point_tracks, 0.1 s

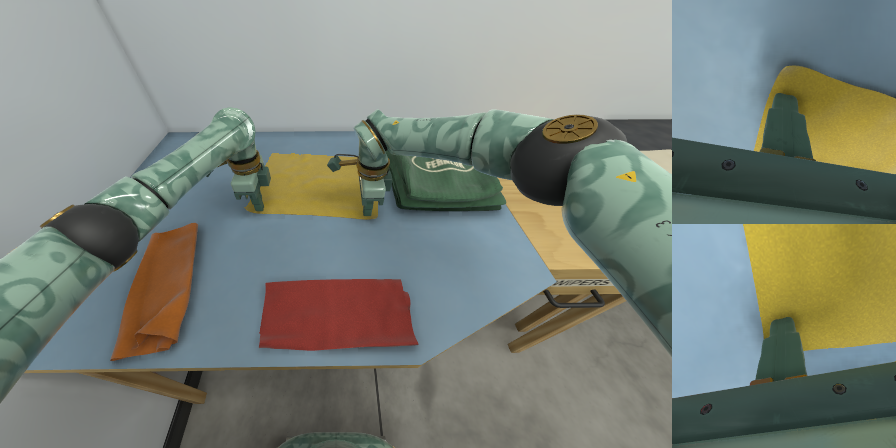R 81 -34 636, 1 65 76, -1 -76 65, 0. L -201 -47 647, 0 66 75, -1 -75 66, 0. Base. Head 0 49. Camera 1289, 0 -66 -75
0: (370.9, 171.8, 0.545)
1: (366.8, 212.5, 0.629)
2: (366.0, 206.9, 0.642)
10: (245.6, 166.6, 0.557)
11: (258.7, 202.2, 0.654)
12: (257.3, 207.6, 0.641)
base: (0.000, 0.000, 0.000)
head: (0.002, 0.850)

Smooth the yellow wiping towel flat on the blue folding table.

0: (372.2, 178.6, 0.532)
1: (367.9, 219.5, 0.615)
2: (367.1, 213.6, 0.629)
10: (242.7, 173.7, 0.543)
11: (256.6, 209.3, 0.639)
12: (255.0, 214.8, 0.626)
head: (0.004, 0.850)
